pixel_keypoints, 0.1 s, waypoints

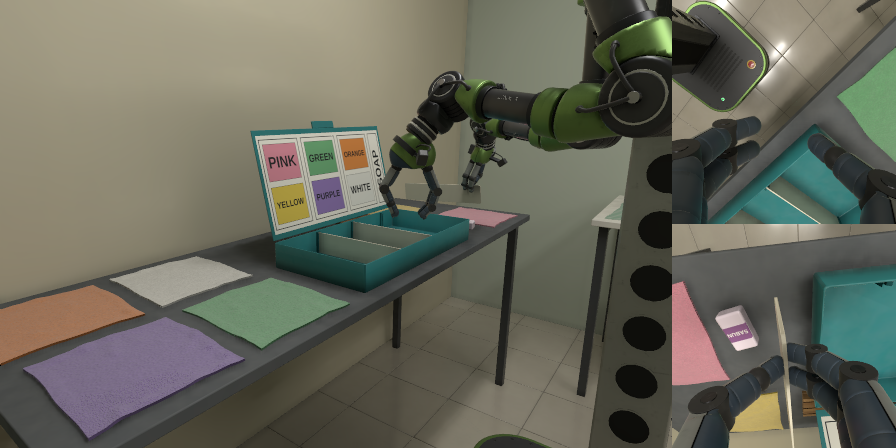R 446 -124 1508, -23 88 41, -63 18 -75, 0, tips 0 -6 144, 12 7 146, -12 8 146. L 150 -29 926, -2 97 24, -100 -2 1, 40, tips 0 29 146, 12 -28 146, -12 -28 146. Base. Camera 399, 0 -97 -23

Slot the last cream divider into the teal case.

R645390494634440497631442492t500525485i500477487m500475485 L575390492555478493587479493t500500500i500500500m500500500 B503597500
